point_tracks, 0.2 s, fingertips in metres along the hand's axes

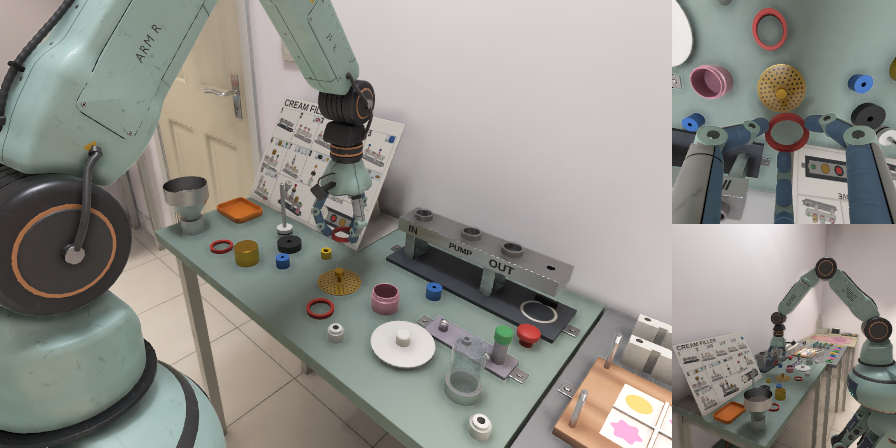R 20 12 843, 1 88 48, -45 -42 79, 47, tips 0 -28 146, 30 18 146, -27 16 146. Base. Camera 519, 0 -88 -48
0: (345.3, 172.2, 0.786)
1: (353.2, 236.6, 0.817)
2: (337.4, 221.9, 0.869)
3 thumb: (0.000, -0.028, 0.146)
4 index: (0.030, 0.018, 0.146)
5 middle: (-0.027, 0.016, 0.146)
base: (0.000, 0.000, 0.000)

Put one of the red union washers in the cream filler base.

0: (369.6, 158.5, 0.789)
1: (374.1, 221.8, 0.825)
2: (362.5, 210.6, 0.867)
3 thumb: (0.000, -0.022, 0.144)
4 index: (0.022, 0.013, 0.144)
5 middle: (-0.019, 0.012, 0.144)
